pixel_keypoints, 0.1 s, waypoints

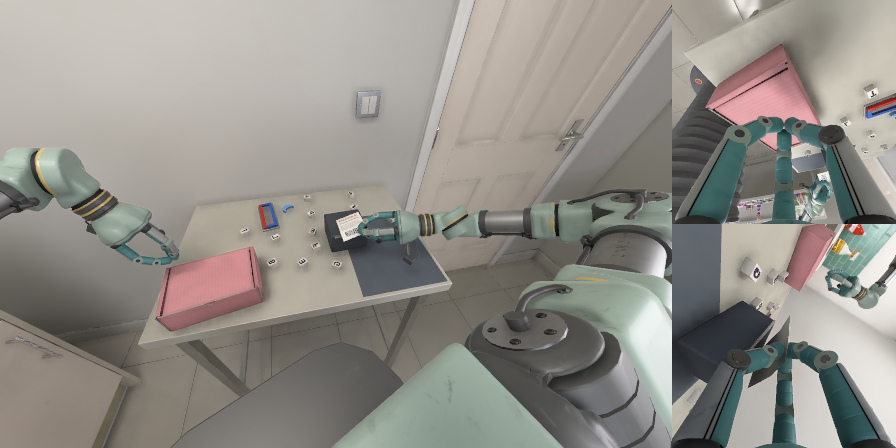R 76 17 631, -97 9 24, -22 -75 -62, 0, tips 0 -8 146, 5 3 146, -5 4 146. L -392 74 527, 34 67 66, -36 -56 75, 3, tips 0 9 147, 8 -4 147, -8 -5 147. Base. Camera 1405, 0 -75 -67

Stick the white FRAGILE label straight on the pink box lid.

R564499412517511424515498411t500516491i481489486m519488486 L284494501334539506333551496t500500500i500500500m500500500 B500500500
